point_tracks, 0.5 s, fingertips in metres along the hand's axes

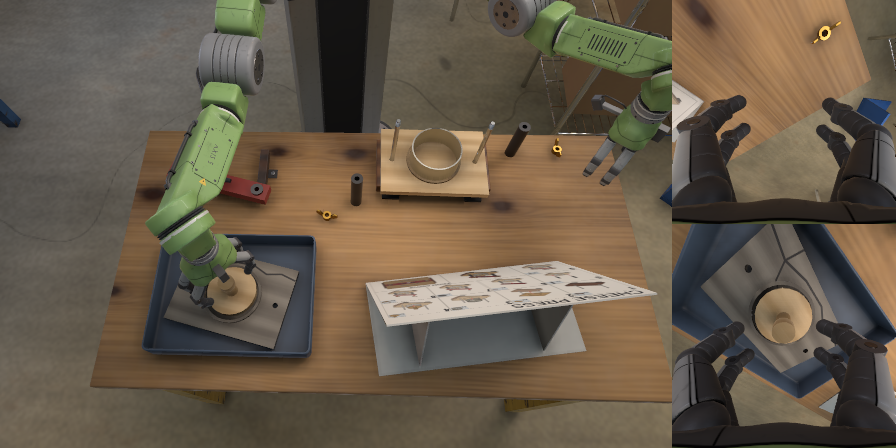R -217 104 898, 2 42 91, 74 -62 27, 80, tips 18 -52 147, 18 44 147, -18 45 147, -18 -46 147. L 563 -134 969, 5 44 89, 63 -71 31, 85, tips 18 50 146, 18 -50 147, -18 -50 147, -18 50 147. Base. Camera 1790, -2 -42 -91
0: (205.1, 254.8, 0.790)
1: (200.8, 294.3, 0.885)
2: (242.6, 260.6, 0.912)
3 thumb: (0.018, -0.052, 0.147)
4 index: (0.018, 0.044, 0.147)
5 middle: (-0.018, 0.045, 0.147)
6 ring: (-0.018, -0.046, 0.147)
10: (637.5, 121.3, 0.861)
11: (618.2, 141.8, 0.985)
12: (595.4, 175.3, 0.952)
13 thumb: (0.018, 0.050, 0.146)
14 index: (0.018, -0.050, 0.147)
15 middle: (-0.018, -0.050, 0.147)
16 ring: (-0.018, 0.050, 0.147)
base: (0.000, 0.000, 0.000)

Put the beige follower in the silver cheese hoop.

0: (207.6, 258.8, 0.806)
1: (209.2, 292.5, 0.905)
2: (238.6, 268.6, 0.925)
3 thumb: (0.018, -0.034, 0.147)
4 index: (0.018, 0.032, 0.147)
5 middle: (-0.018, 0.033, 0.147)
6 ring: (-0.018, -0.032, 0.147)
10: (637.5, 121.1, 0.862)
11: (618.1, 141.7, 0.985)
12: (595.5, 175.1, 0.952)
13 thumb: (0.018, 0.051, 0.147)
